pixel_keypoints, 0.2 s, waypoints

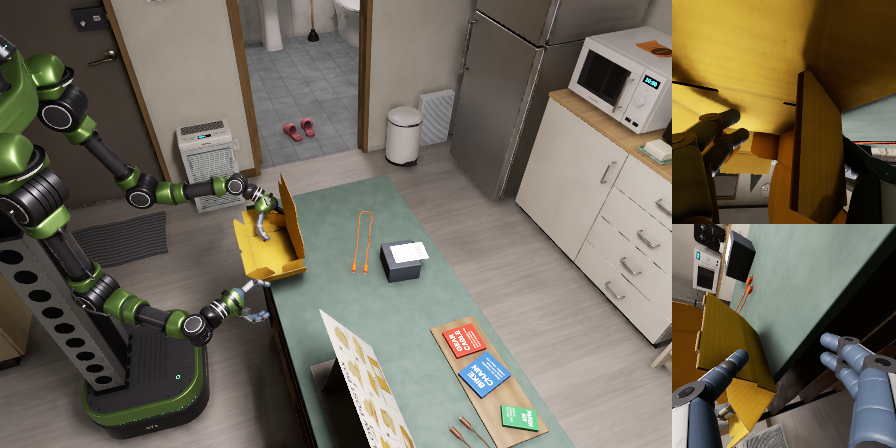R -227 240 1454, 72 3 69, -12 99 9, 78, tips 0 -48 145, 12 47 147, -12 48 147. L -217 31 1711, 40 92 -5, 86 -35 37, 84, tips 0 51 145, 12 -54 145, -12 -46 147. Base. Camera 2064, -2 -72 -69

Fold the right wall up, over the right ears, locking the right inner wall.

R395603496430575501419619513t500499500i500500500m500500500 L428472505452510504431522509t500494500i500511502m500502500 B500500500
